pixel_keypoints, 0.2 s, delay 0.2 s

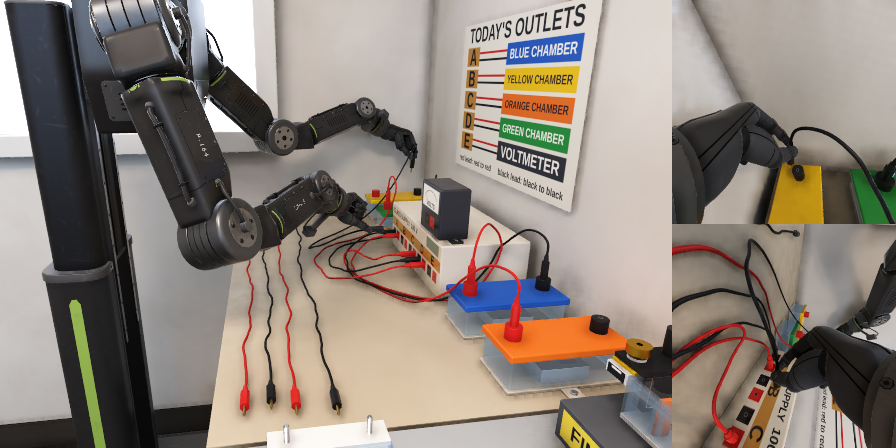R 72 8 1082, 80 53 29, -15 -30 94, 0, tips 15 32 104, 14 49 105, 6 37 57, -8 35 50, -18 34 46. L 228 -205 1415, 42 91 -2, -77 35 -54, 0, tips 16 -33 104, 14 -49 105, 5 -38 53, -8 -35 48, -18 -34 44. Base. Camera 410, 0 -95 -30

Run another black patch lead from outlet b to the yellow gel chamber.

R497481521538522528534518533t500507498i501493498m500500500r500500500l500500500 L560360522577412513582408517t500494498i501507498r500501500l500501500 B500500500
